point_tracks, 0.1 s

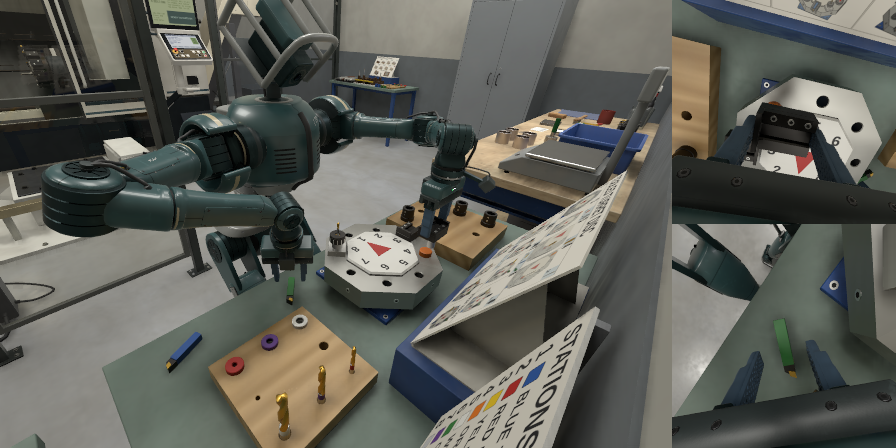R -111 125 743, -5 72 69, 100 0 8, 52. L 234 5 731, -4 86 52, -71 34 -62, 63. Base. Camera 1350, 4 -86 -51
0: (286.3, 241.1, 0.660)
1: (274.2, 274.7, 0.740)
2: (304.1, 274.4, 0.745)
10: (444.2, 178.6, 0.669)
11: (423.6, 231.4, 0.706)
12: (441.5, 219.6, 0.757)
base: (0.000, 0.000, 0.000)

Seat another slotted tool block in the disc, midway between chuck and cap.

0: (286.1, 241.1, 0.660)
1: (274.0, 274.8, 0.741)
2: (303.9, 274.4, 0.746)
10: (428.0, 182.3, 0.630)
11: (413.8, 239.4, 0.664)
12: (421.1, 224.2, 0.720)
